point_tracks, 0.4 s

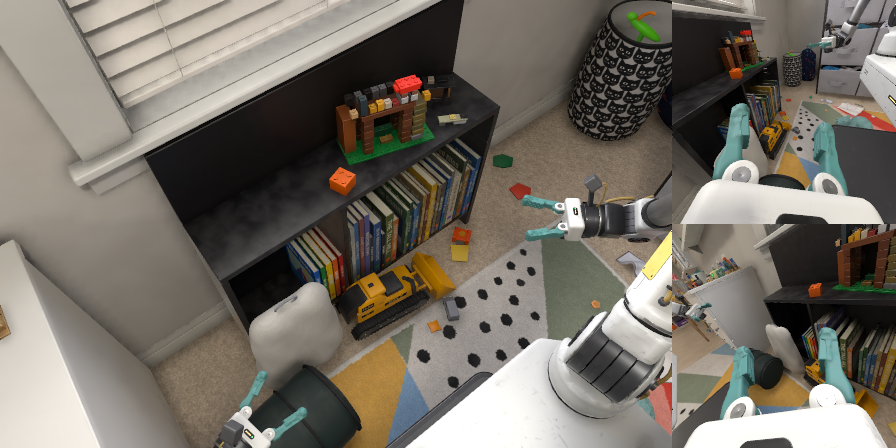R 379 -12 996, -98 -4 19, 15 -78 60, 72. L -91 283 840, 62 -63 47, 75 66 -10, 72. Camera 1468, -6 -56 -83
0: (595.6, 219.4, 0.974)
1: (531.2, 235.6, 0.968)
2: (527.5, 198.9, 1.024)
10: (227.1, 456.9, 0.784)
11: (300.2, 414.7, 0.835)
12: (259.0, 376.0, 0.845)

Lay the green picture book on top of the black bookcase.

0: (580.2, 221.6, 0.993)
1: (515.0, 227.5, 1.008)
2: (515.2, 207.7, 1.039)
10: (227.2, 457.0, 0.785)
11: (300.3, 414.8, 0.836)
12: (259.1, 376.1, 0.845)
